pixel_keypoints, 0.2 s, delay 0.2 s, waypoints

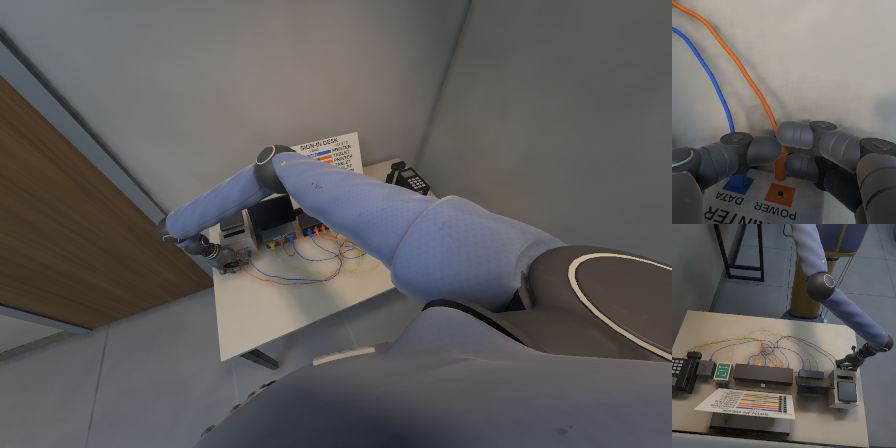R -431 188 1008, 21 45 87, -91 42 0, 0, tips 0 -14 160, 15 3 160, -15 11 161. Base. Camera 937, 0 -61 -79

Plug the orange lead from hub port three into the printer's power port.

R387544506406556505402559505t500510494i500493496m500490495 B500500499
